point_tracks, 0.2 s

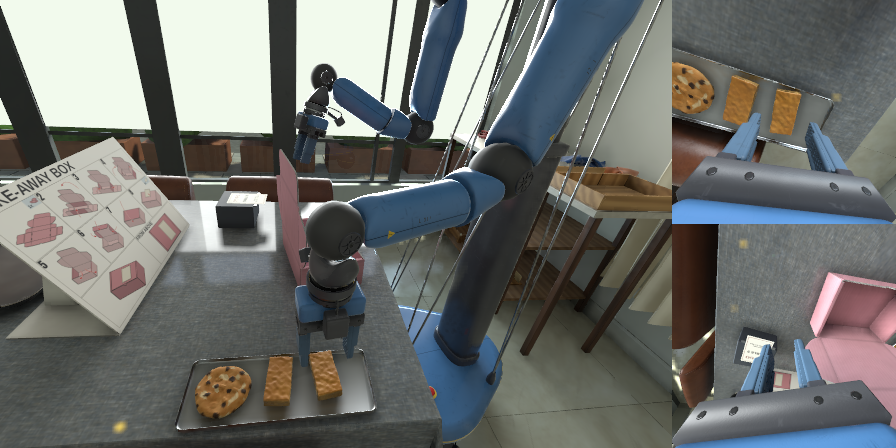R -101 -197 908, -31 91 28, 62 41 -67, 30. L -16 204 496, -7 88 48, 96 -7 26, 63. Base. Camera 489, 7 -87 -48
0: (312.5, 115.4, 0.874)
1: (296.3, 154.1, 0.925)
2: (305.6, 158.7, 0.891)
10: (329.5, 292.3, 0.438)
11: (349.6, 345.1, 0.506)
12: (299.5, 354.1, 0.485)
base: (0.000, 0.000, 0.000)

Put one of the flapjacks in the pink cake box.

0: (312.4, 115.5, 0.874)
1: (296.3, 154.2, 0.925)
2: (305.6, 158.8, 0.891)
10: (328.7, 309.8, 0.452)
11: (348.5, 358.9, 0.520)
12: (299.8, 368.2, 0.499)
